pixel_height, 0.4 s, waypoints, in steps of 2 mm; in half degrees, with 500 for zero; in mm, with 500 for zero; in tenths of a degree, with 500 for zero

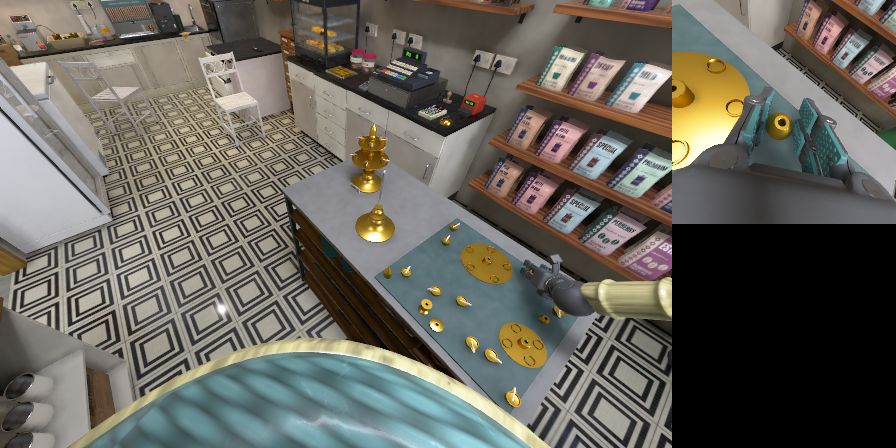R 665 734 454, 30 61 73, 92 0 -38, 35. Base. Camera 1646, 0 74 67, 100 0 0

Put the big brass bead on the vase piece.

R523254483500500500465 B500500500
